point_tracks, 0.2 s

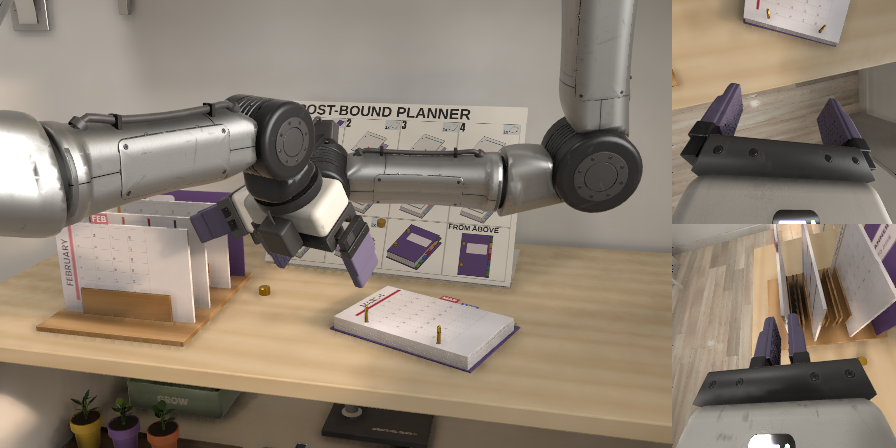R -171 0 930, -88 34 34, 24 -28 93, 13. L -14 37 761, 31 68 66, 82 16 -55, 94. Base. Camera 1184, -1 -96 -29
0: (283.7, 191.2, 0.890)
1: (201.5, 226.9, 0.915)
2: (211.7, 219.8, 0.945)
10: (282.4, 177.0, 0.681)
11: (366.7, 267.0, 0.729)
12: (281.6, 247.4, 0.792)
base: (0.000, 0.000, 0.000)

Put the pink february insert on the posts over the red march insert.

0: (277.7, 198.4, 0.895)
1: (196.1, 233.7, 0.920)
2: (206.5, 226.4, 0.951)
10: (282.5, 176.9, 0.681)
11: (366.7, 266.9, 0.729)
12: (281.7, 247.2, 0.792)
